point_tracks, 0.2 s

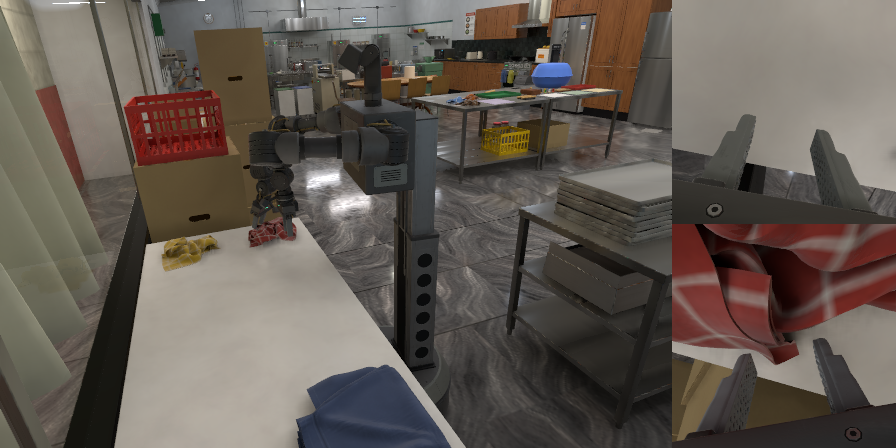R -370 -1 2001, -29 80 53, -43 39 -82, 47. L -182 25 1607, 6 91 40, -34 -36 87, 46. Base. Camera 1604, -5 -92 -40
0: (261.9, 201.9, 1.938)
1: (261.1, 220.1, 2.028)
2: (252.9, 225.5, 1.973)
10: (284.0, 200.1, 1.559)
11: (285.4, 226.3, 1.636)
12: (289.5, 232.8, 1.578)
base: (0.000, 0.000, 0.000)

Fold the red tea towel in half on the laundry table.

0: (262.0, 203.9, 1.942)
1: (261.1, 222.0, 2.033)
2: (253.0, 227.5, 1.978)
10: (284.1, 200.0, 1.558)
11: (285.4, 226.3, 1.635)
12: (289.5, 232.7, 1.578)
